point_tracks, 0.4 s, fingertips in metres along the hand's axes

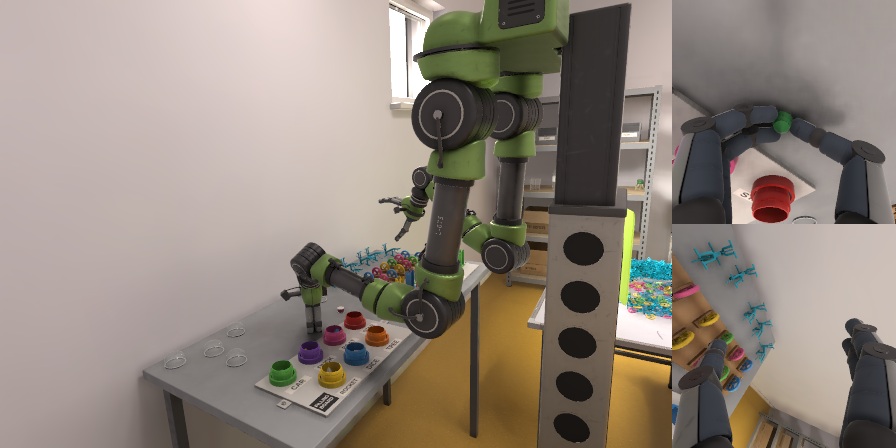R 201 -18 1493, -53 31 79, -33 -93 15, 126, tips 0 -75 146, 12 74 147, -12 74 147. L -60 298 1151, 6 98 21, -9 -20 97, 9, tips 0 14 129, 12 -15 131, -12 -10 130. Base. Camera 532, -6 -98 -21
0: (412.3, 206.9, 1.398)
1: (397.0, 236.7, 1.482)
2: (383.2, 199.5, 1.504)
3 thumb: (0.000, -0.075, 0.146)
4 index: (0.012, 0.074, 0.147)
5 middle: (-0.012, 0.074, 0.147)
10: (310.5, 288.7, 1.126)
11: (313.4, 326.4, 1.165)
12: (313.8, 331.2, 1.137)
13 thumb: (0.000, 0.014, 0.129)
14 index: (0.012, -0.015, 0.131)
15 middle: (-0.012, -0.010, 0.130)
base: (0.000, 0.000, 0.000)

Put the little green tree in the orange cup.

0: (412.3, 206.8, 1.398)
1: (397.1, 236.7, 1.482)
2: (383.2, 199.5, 1.504)
10: (311.8, 279.6, 1.116)
11: (314.7, 318.3, 1.154)
12: (315.1, 322.3, 1.129)
13 thumb: (0.000, 0.012, 0.128)
14 index: (0.012, -0.012, 0.130)
